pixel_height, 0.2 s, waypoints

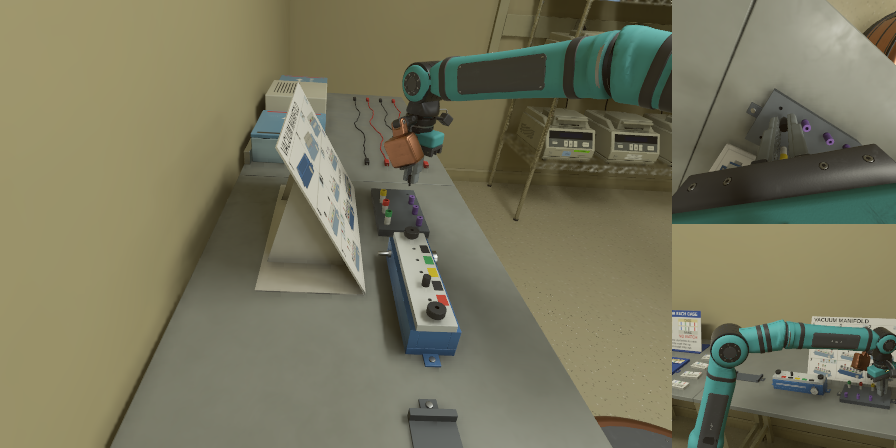R 208 398 901, 1 100 0, 72 0 -69, 11. Base. Camera 468, 3 52 86, 100 -6 0

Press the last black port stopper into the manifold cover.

R412173097500500500489 B500500500
